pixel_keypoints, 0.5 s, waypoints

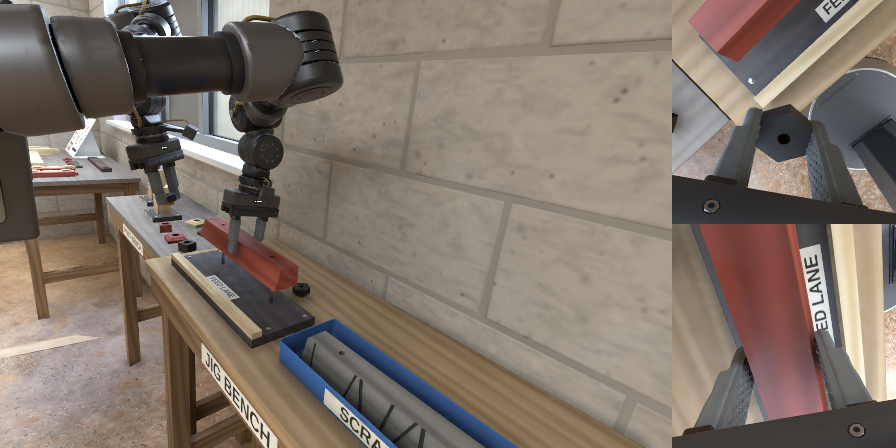R -197 49 786, -21 96 19, -73 -2 -68, 45. L -370 -60 807, 10 93 34, -25 36 -90, 34. Camera 392, 9 -95 -29

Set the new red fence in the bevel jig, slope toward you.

R417460504419540499396541508 L318376500325462505339454494
